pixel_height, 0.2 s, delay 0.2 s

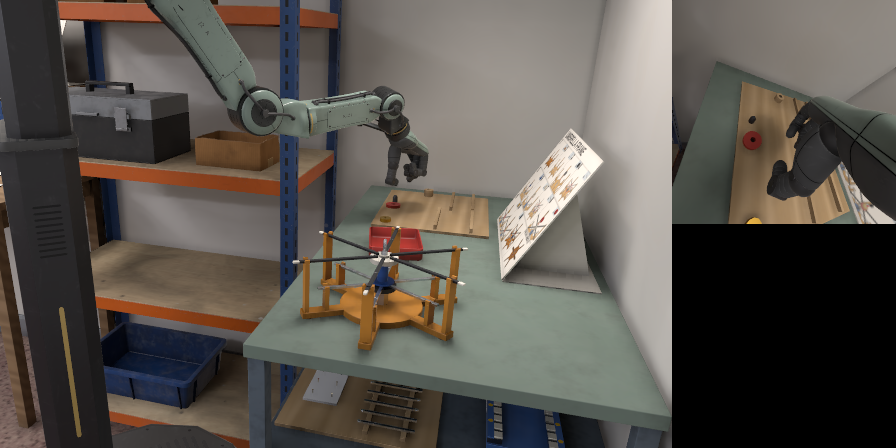R 196 382 1484, -1 100 0, 69 1 72, 28, tips 22 23 129, 22 89 130, 8 53 89, -14 49 79. Base. Camera 470, 1 32 95, 100 -3 0

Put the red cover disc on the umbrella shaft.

R393194043500509499501t500500500i499500501m499500500r500500500 B500500500
